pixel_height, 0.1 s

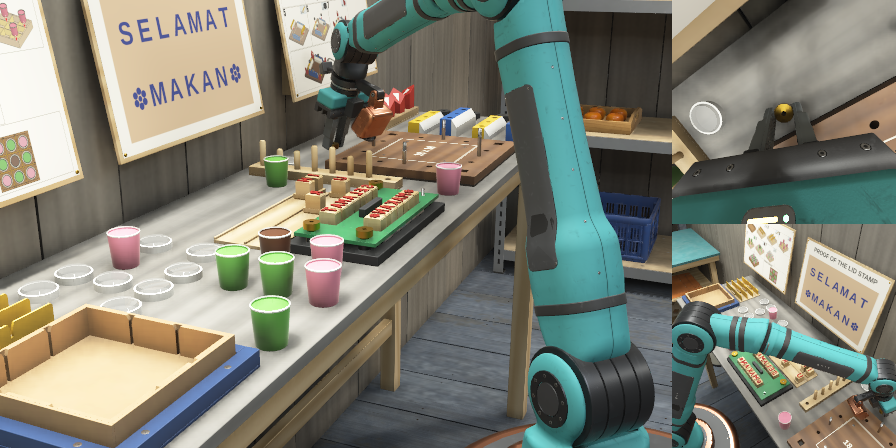R -10 423 1843, -21 95 21, 70 0 71, 25. Camera 455, 0 31 95, 100 1 0

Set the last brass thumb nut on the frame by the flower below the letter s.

R337126068500500500490
